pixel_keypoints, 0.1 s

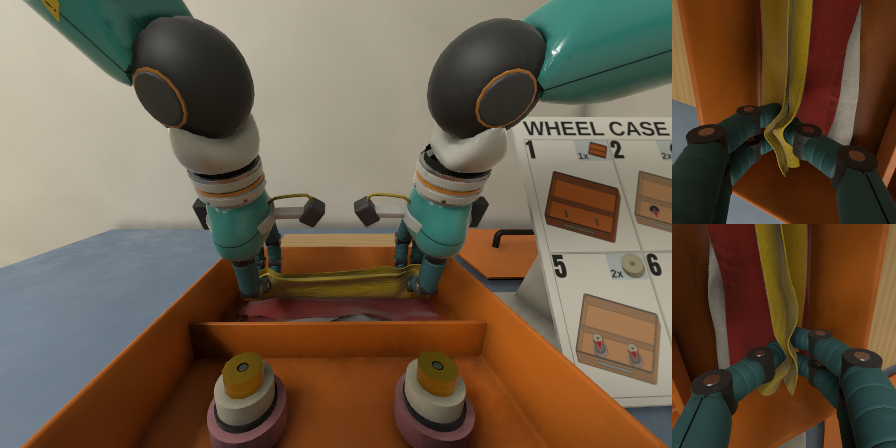R 102 73 335, 0 73 69, -1 -69 73, 0, tips 0 -5 147, 12 9 148, -12 9 148. L -95 74 331, -1 72 69, 1 69 -72, 0, tips 0 5 146, 12 -8 148, -12 -8 147. Base. Head 0 16. Camera 225, 0 -96 -28

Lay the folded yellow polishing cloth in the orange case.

R600481493577593493574574493t500518491i500485493m500485493 L405482495426595492430576493t500483491i500516493m500514494 B500500500
